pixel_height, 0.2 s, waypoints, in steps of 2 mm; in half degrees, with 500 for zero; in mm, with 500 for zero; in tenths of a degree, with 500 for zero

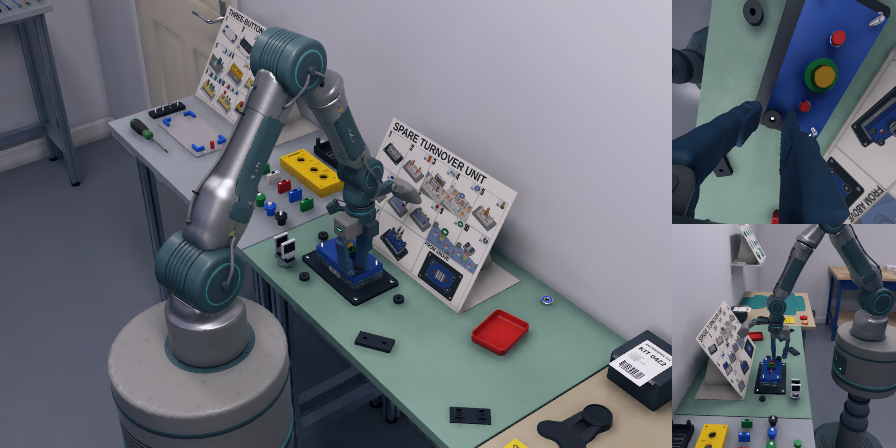R 25 1285 1638, -1 100 0, 76 1 65, 29. Base. Camera 2218, -1 58 81, 100 2 0

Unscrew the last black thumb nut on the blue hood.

R360266464500559499500 B500500500
